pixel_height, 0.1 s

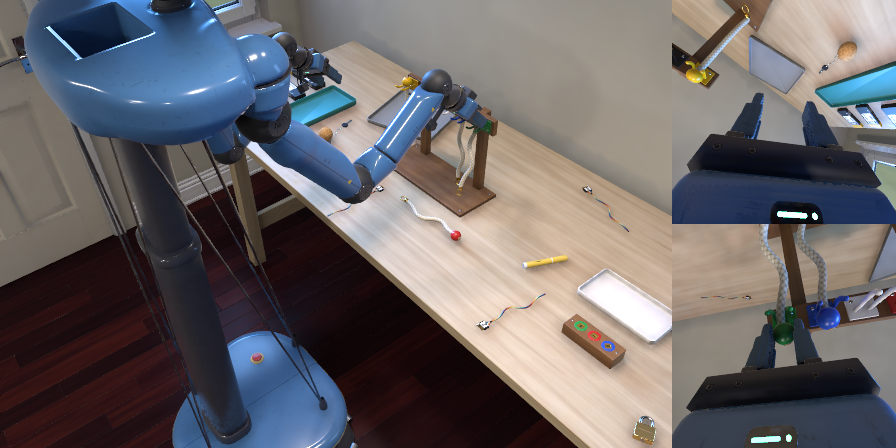R 314 990 1510, 55 74 39, -58 0 82, 28. L -88 985 1767, 51 74 44, -84 31 45, 55. Base. Camera 1288, -5 66 75, 100 7 0

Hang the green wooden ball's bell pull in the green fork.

R476120290500500500492 L328079303 B500500500
